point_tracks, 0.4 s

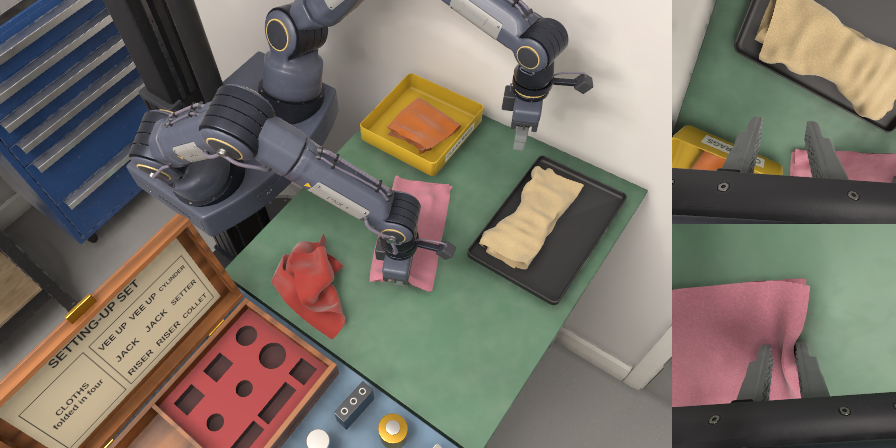R 132 100 1217, 12 50 86, -23 85 -46, 21. L 364 -175 1191, 10 55 83, -27 82 -51, 40. Camera 1091, -10 -55 -83
0: (398.9, 244.7, 1.114)
1: (402.6, 263.5, 1.226)
2: (398.9, 281.9, 1.207)
10: (529.6, 89.5, 1.091)
11: (518.0, 145.5, 1.176)
12: (521.4, 123.0, 1.206)

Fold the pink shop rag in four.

0: (399.5, 242.0, 1.118)
1: (402.8, 262.3, 1.229)
2: (399.7, 277.8, 1.212)
10: (529.8, 89.3, 1.092)
11: (518.2, 145.3, 1.176)
12: (521.5, 122.9, 1.206)
